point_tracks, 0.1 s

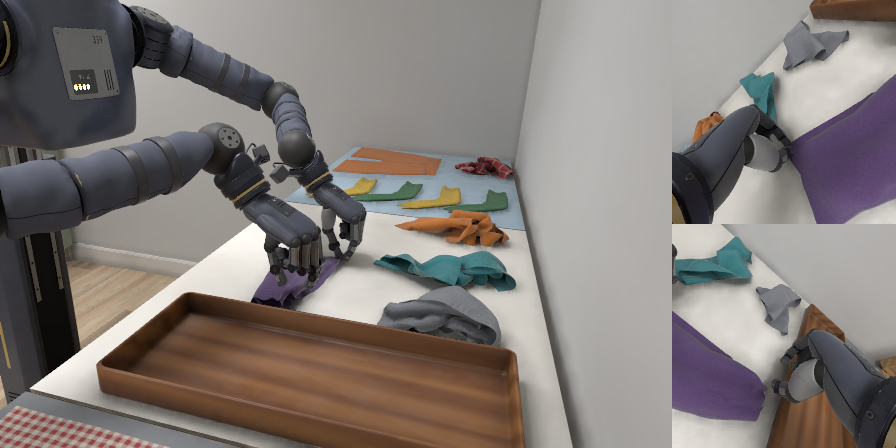R -61 83 747, 0 94 33, 96 9 -26, 15, tips 15 26 124, 15 68 125, 6 44 74, -10 41 66, -21 39 60. L 13 58 963, 0 95 33, -91 -13 38, 0, tips 16 -40 123, 17 -54 124, 7 -45 64, -10 -42 58, -22 -41 52. Base. Camera 401, 4 -94 -34
0: (292.5, 202.0, 0.707)
1: (283.8, 276.7, 0.752)
2: (305.4, 279.5, 0.743)
3: (0.015, 0.026, 0.124)
4: (0.015, 0.068, 0.125)
5: (0.006, 0.044, 0.074)
6: (-0.010, 0.041, 0.066)
7: (-0.021, 0.039, 0.060)
10: (342.3, 193.5, 0.924)
11: (337.2, 252.2, 0.967)
12: (346.6, 253.8, 0.959)
13: (0.016, -0.040, 0.123)
14: (0.017, -0.054, 0.124)
15: (0.007, -0.045, 0.064)
16: (-0.010, -0.042, 0.058)
17: (-0.022, -0.041, 0.052)
base: (0.000, 0.000, 0.000)

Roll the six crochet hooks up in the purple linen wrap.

0: (292.3, 202.3, 0.707)
1: (282.7, 276.9, 0.751)
2: (306.0, 280.0, 0.742)
3: (0.016, 0.023, 0.124)
4: (0.015, 0.071, 0.125)
7: (-0.021, 0.039, 0.059)
10: (343.8, 192.0, 0.924)
11: (336.7, 250.3, 0.969)
12: (350.0, 252.6, 0.958)
13: (0.015, -0.030, 0.124)
14: (0.015, -0.063, 0.125)
15: (0.007, -0.044, 0.070)
16: (-0.010, -0.040, 0.066)
17: (-0.021, -0.039, 0.059)
